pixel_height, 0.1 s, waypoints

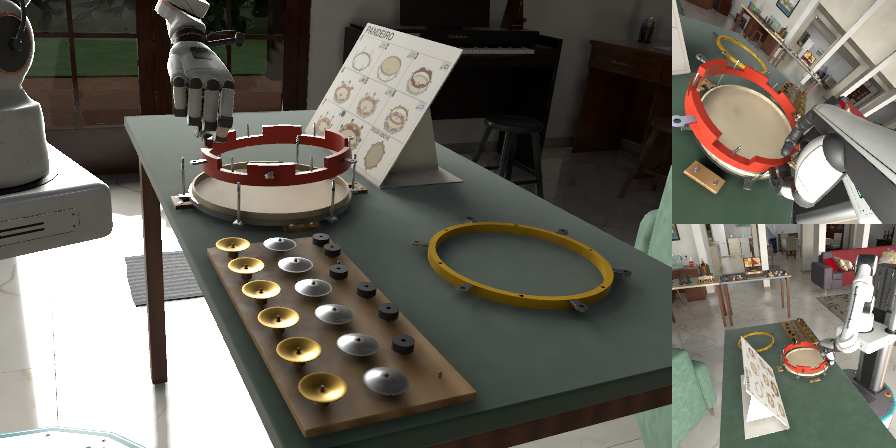R -207 351 1200, 2 98 -20, 44 -19 -88, 2, tips 18 48 158, 27 79 154, 9 64 89, -14 61 79, -31 60 72. Base. Camera 426, 2 38 92, 100 -6 0

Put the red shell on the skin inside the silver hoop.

R212147070498499501499t514522489i502486492r500500500l501499501 B500500500
